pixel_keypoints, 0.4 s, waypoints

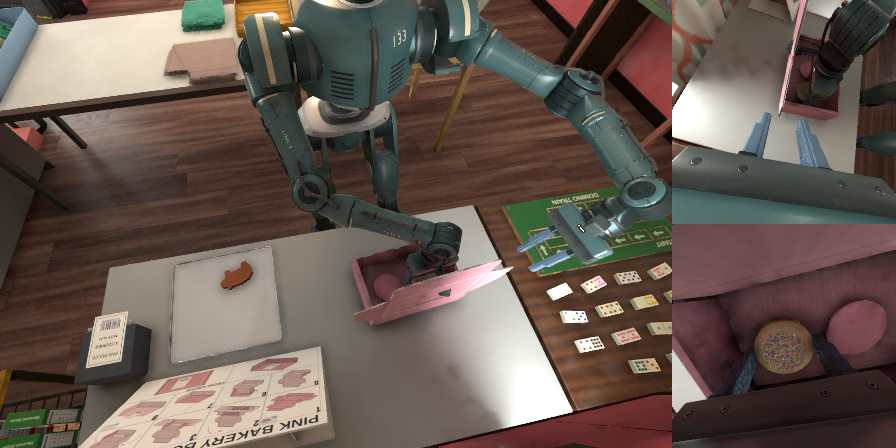R 232 137 837, 2 50 87, -96 26 -13, 74. L 407 69 657, -61 54 58, -28 -83 48, 35. Base. Camera 831, -1 -49 -87

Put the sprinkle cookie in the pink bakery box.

R596547503604566503566583501 L753502500 B500500500
